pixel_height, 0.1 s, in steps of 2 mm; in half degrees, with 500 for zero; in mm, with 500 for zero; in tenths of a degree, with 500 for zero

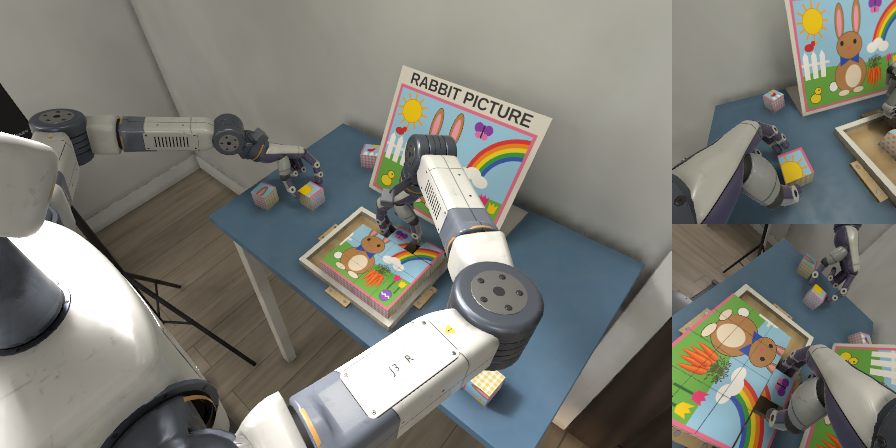R 75 680 584, 21 95 -23, -68 31 66, 54, tips 15 12 124, 24 81 126, 7 82 126, -10 40 66, -22 39 60. L -140 691 770, 35 86 -37, -71 -2 -71, 54, tips 15 -12 125, 24 -81 125, 6 -81 125, -10 -41 66, -22 -39 60. Base. Camera 1588, -7 73 68, 100 10 0

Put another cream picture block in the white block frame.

R407237454500500500501t500500500i500500500m500500500r500500500l500500499 L303179458503510502499t500500500i500499500m500499500r500500500l500500499
